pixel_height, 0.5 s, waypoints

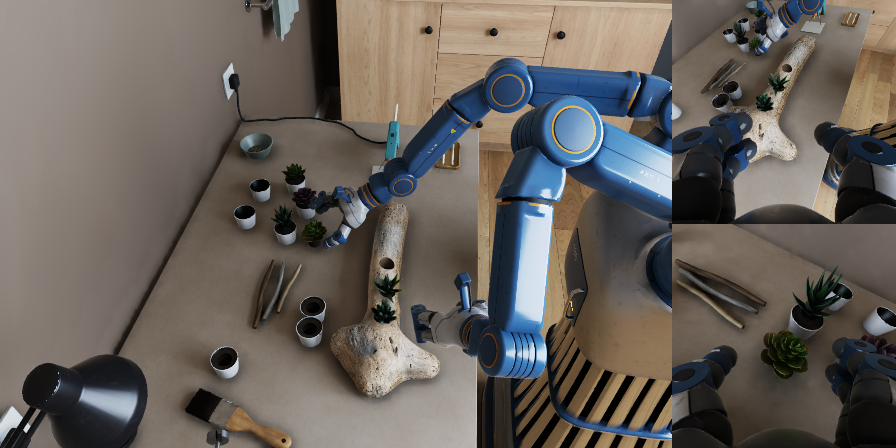R -70 954 992, -83 54 -10, -23 -18 96, 88, tips 0 -56 116, 15 54 118, -15 54 118. L 153 805 597, -27 60 75, 95 4 31, 56, tips 0 40 116, 16 -38 117, -15 -39 117. Camera 1027, -3 69 72, 100 5 0

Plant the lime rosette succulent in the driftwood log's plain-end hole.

R314229051500500500501t500500501i500500500m500500500 L443313221500500500501t500501500i499500500m500500500
